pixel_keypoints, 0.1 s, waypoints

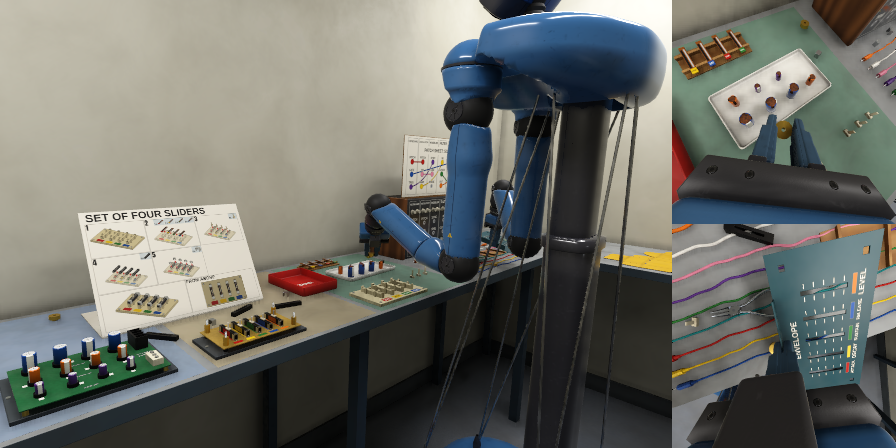R 630 75 1683, -1 93 37, 81 -21 54, 1. L 120 93 1433, -3 66 75, 100 2 2, 22. Base. Camera 408, 2 -99 -15

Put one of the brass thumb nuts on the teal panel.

R659484497654526499656525495 L537506497536539497530540498 B493538541
